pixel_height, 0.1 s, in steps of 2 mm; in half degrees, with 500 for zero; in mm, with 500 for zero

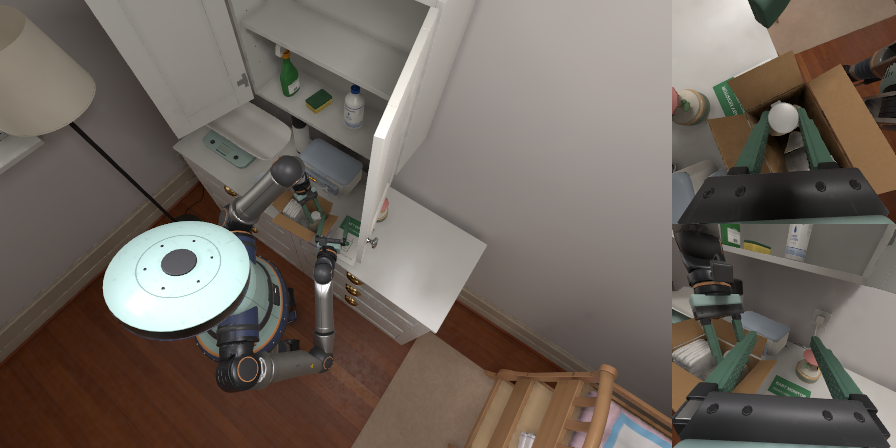R -10 1067 530, 18 15 97, 98 -11 -16, 80. L -91 1173 589, 30 86 -42, -80 -1 -59, 39. Camera 2202, -1 90 43, 100 1 0

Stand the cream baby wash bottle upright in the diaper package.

R335218568 L315217513500500500490
